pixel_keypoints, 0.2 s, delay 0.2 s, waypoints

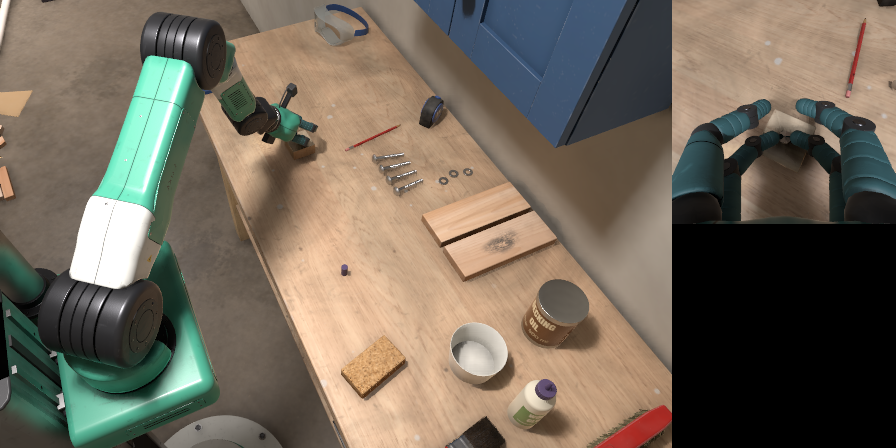R -86 -235 1311, 39 -3 92, 80 50 -33, 24, tips 18 -20 146, 18 20 146, -18 14 144, -18 -13 144. Camera 988, 1 -59 -81

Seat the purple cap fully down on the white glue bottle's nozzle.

R442340458462347460473356462t500500500i500500501m500504502r500495502
